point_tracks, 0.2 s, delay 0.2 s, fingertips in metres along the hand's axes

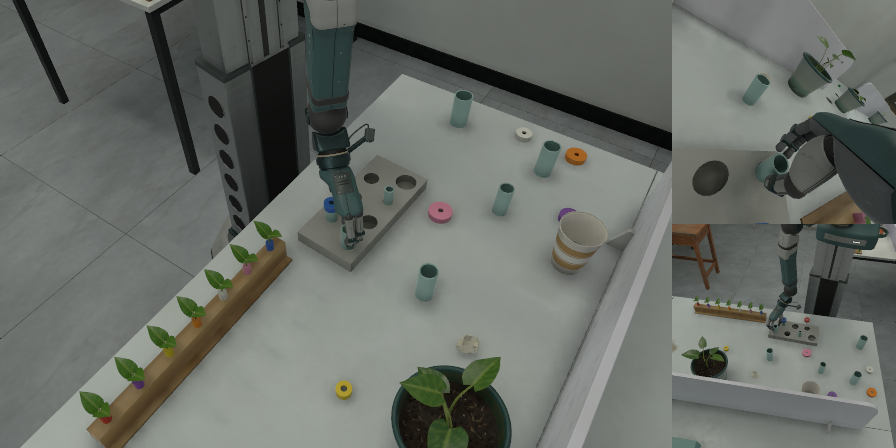R 26 10 1120, 0 65 76, 25 74 -63, 36, tips 15 21 124, 24 72 125, 6 72 125. Base. Camera 938, 0 -65 -76
0: (348.6, 186.3, 1.028)
1: (344.2, 217.8, 1.137)
2: (351.5, 238.4, 1.102)
3 thumb: (0.015, 0.021, 0.124)
4 index: (0.024, 0.072, 0.125)
5 middle: (0.006, 0.072, 0.125)
base: (0.000, 0.000, 0.000)

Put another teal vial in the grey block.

0: (366.6, 172.3, 1.017)
1: (358.5, 204.1, 1.128)
2: (370.2, 227.4, 1.088)
3 thumb: (0.015, 0.016, 0.124)
4 index: (0.024, 0.077, 0.126)
5 middle: (0.006, 0.077, 0.125)
